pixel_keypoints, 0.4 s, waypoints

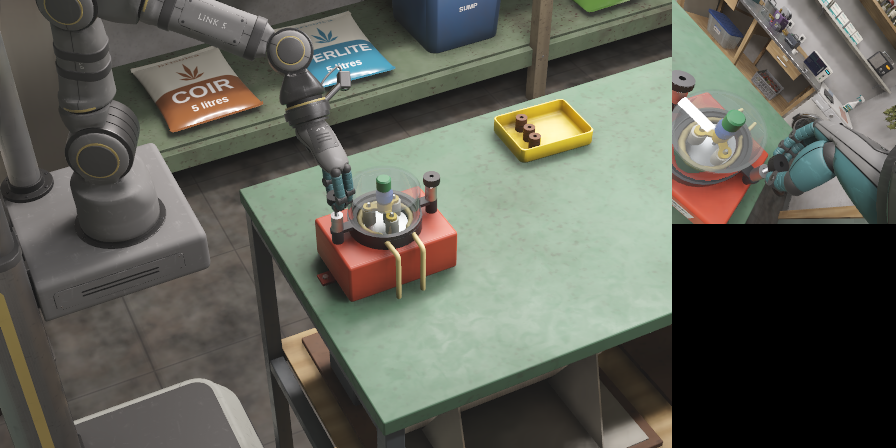R -1 -40 1615, 5 76 65, 41 58 -71, 19, tips 13 24 105, 20 55 105, 6 55 105. Base. Camera 1173, -5 -76 -65

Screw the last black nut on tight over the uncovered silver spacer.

R494359501495453498502467504t501507498i499497499m500496499 B500500500
